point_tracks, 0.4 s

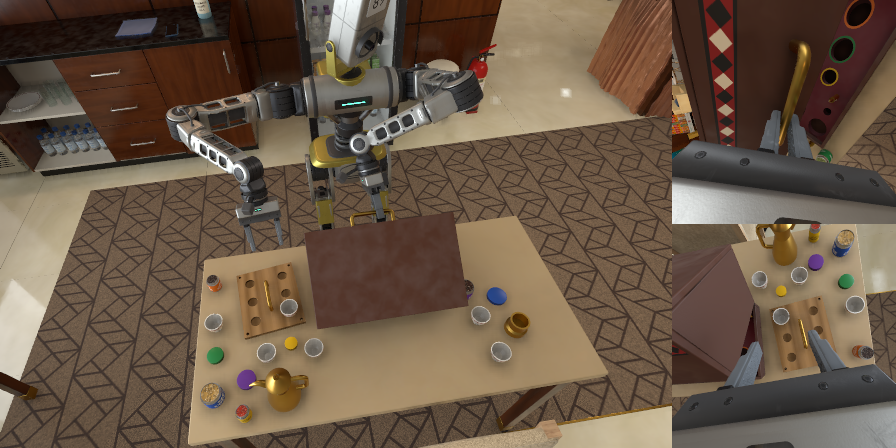R -191 53 1068, 16 91 37, -97 22 -12, 65. L 127 -30 1127, 26 94 21, -8 -20 98, 12. Base. Camera 1105, -5 -64 -77
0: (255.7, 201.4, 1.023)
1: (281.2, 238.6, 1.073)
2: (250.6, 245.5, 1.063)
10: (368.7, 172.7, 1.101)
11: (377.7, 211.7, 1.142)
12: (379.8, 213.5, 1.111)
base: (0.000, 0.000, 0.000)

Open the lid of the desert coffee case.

0: (255.7, 201.7, 1.023)
1: (281.2, 238.9, 1.073)
2: (250.7, 245.8, 1.063)
10: (375.3, 178.6, 1.011)
11: (385.4, 221.4, 1.044)
12: (387.5, 222.9, 1.018)
